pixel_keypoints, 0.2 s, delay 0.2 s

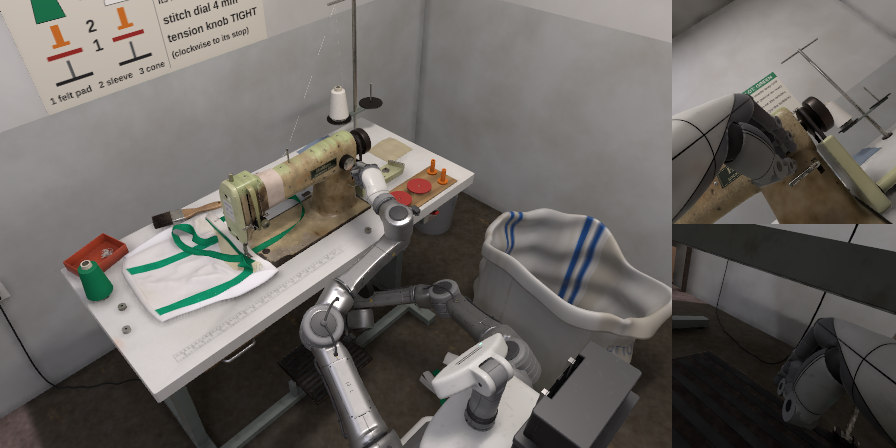R -94 431 1954, -51 68 52, -78 -63 6, 0, tips 23 48 87, 19 51 134, 7 47 80, -11 44 71. L 69 -136 1482, -43 -11 90, 20 96 21, 7, tips 17 -39 134, 27 -64 137, 6 -62 136, -11 -44 66. Base. Camera 1776, -4 -75 -66

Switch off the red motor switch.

R510608478495638478491633478t500501500i500501500m500500501r500500500 L550433495525448494525406487t495526500i499475499m500472500r500500505 B500500500
